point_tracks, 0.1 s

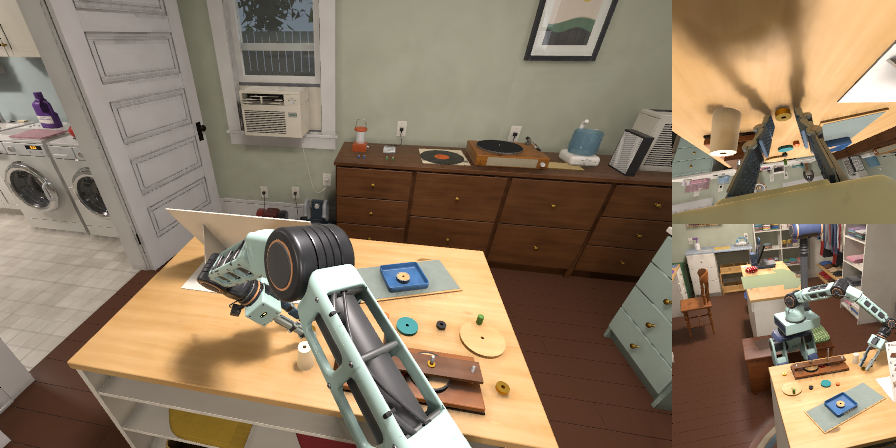R -79 268 817, 62 58 53, -24 -50 83, 38. Base. Camera 684, 0 -85 -52
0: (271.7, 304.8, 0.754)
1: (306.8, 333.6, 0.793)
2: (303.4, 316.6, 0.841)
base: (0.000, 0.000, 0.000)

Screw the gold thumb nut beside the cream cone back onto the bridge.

0: (278.7, 299.2, 0.743)
1: (308.3, 331.3, 0.789)
2: (303.1, 315.3, 0.835)
